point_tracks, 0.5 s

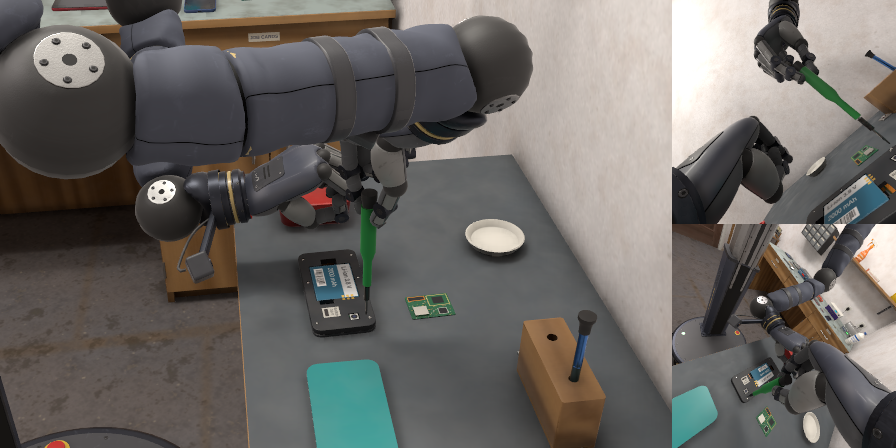R 35 -16 850, -1 78 62, -62 -50 61, 2, tips 17 35 124, 17 59 125, 6 45 63, -10 43 56, -22 42 50. L 37 -20 985, 85 30 43, -50 68 53, 0, tips 21 -44 80, 18 -48 125, 6 -43 74, -10 -40 67, -22 -39 60. Base. Camera 1489, -1 -83 -56
0: (375.9, 98.9, 0.775)
1: (378.2, 212.3, 0.843)
2: (363.5, 201.3, 0.857)
3: (0.017, 0.035, 0.124)
4: (0.017, 0.059, 0.125)
5: (0.006, 0.045, 0.063)
6: (-0.010, 0.043, 0.056)
7: (-0.022, 0.042, 0.050)
10: (273.1, 170.2, 0.934)
11: (363.0, 211.2, 0.991)
12: (372.3, 198.8, 0.980)
13: (0.021, -0.044, 0.080)
14: (0.018, -0.048, 0.125)
15: (0.006, -0.043, 0.074)
16: (-0.010, -0.040, 0.067)
17: (-0.022, -0.039, 0.060)
base: (0.000, 0.000, 0.000)

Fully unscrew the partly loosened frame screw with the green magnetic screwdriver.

0: (365.5, 98.8, 0.776)
1: (368.9, 213.9, 0.841)
2: (372.6, 201.7, 0.856)
3: (0.020, 0.056, 0.115)
4: (0.020, 0.036, 0.115)
6: (-0.011, 0.042, 0.056)
10: (272.7, 170.2, 0.934)
11: (362.7, 211.1, 0.990)
12: (372.0, 198.7, 0.980)
14: (0.017, -0.048, 0.124)
15: (0.006, -0.043, 0.075)
